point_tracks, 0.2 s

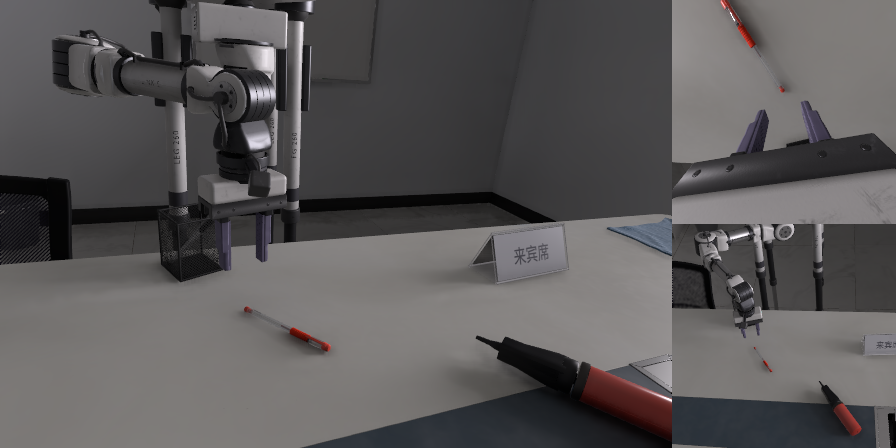R -133 47 628, -7 93 36, -79 17 -59, 46. Camera 372, 8 -93 -36
0: (242.3, 174.9, 0.585)
1: (263.3, 250.6, 0.647)
2: (221.2, 260.3, 0.608)

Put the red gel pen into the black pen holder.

0: (244.3, 188.9, 0.592)
1: (266.6, 263.3, 0.651)
2: (228.7, 276.4, 0.605)
